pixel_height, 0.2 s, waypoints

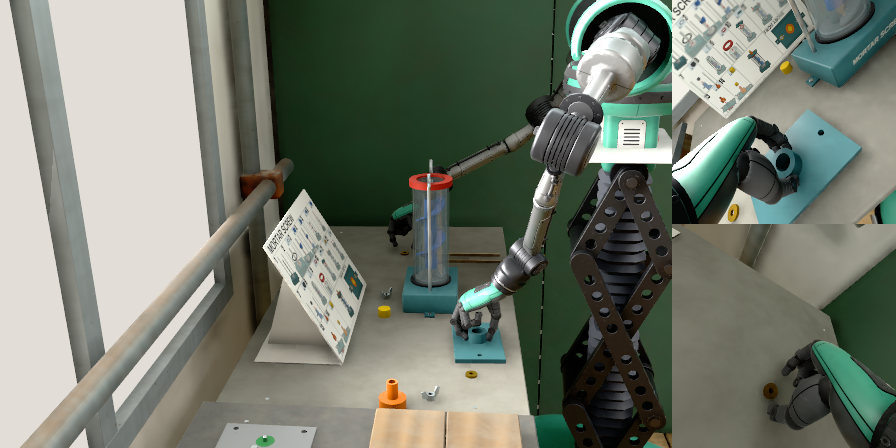R 159 764 2069, 0 100 0, -87 0 48, 26, tips 15 18 124, 15 75 125, 6 43 74, -10 40 66, -21 39 59. L 270 770 1501, 0 100 0, 94 0 -35, 32, tips 15 -23 124, 24 -69 125, 7 -70 125, -10 -40 61, -21 -40 55. Base. Camera 795, -2 32 95, 100 5 0

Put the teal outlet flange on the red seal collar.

R403243031t500500500i500500500m500500500r500500500l499500500 L476326041500500500486t502479494i498512497m500511496r500499497l500500499 B499500500
